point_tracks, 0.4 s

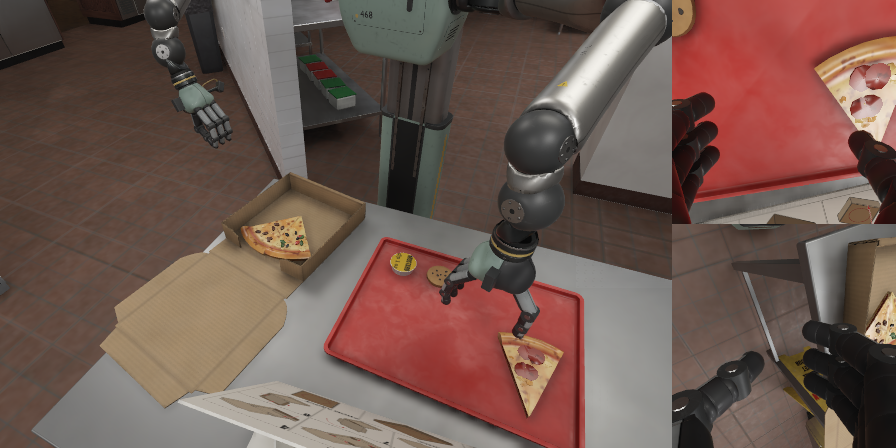R -324 -229 1027, 37 83 41, 72 3 -69, 29, tips 0 -25 145, 23 23 146, 0 22 146, -23 22 147. L 253 144 644, 1 74 67, 73 45 -51, 101, tips 0 60 145, 23 -59 146, 0 -59 147, -23 -59 146. Base. Camera 1526, -3 -74 -67
0: (191.9, 95.3, 0.977)
1: (210.6, 139.6, 1.044)
2: (219.7, 137.3, 1.009)
3: (0.000, -0.025, 0.145)
4: (0.023, 0.023, 0.146)
5: (0.000, 0.022, 0.146)
6: (-0.023, 0.022, 0.147)
10: (504.0, 259.7, 0.564)
11: (518.9, 328.7, 0.613)
12: (452.2, 288.4, 0.676)
13: (0.000, 0.060, 0.145)
14: (0.023, -0.059, 0.146)
15: (0.000, -0.059, 0.147)
16: (-0.023, -0.059, 0.146)
base: (0.000, 0.000, 0.000)

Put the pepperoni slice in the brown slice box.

0: (191.9, 95.4, 0.977)
1: (210.5, 139.7, 1.044)
2: (219.7, 137.3, 1.009)
5: (0.000, 0.023, 0.146)
10: (563.2, 301.9, 0.544)
11: (575.8, 354.0, 0.612)
12: (496.4, 338.7, 0.635)
15: (0.000, -0.058, 0.146)
16: (-0.023, -0.058, 0.147)
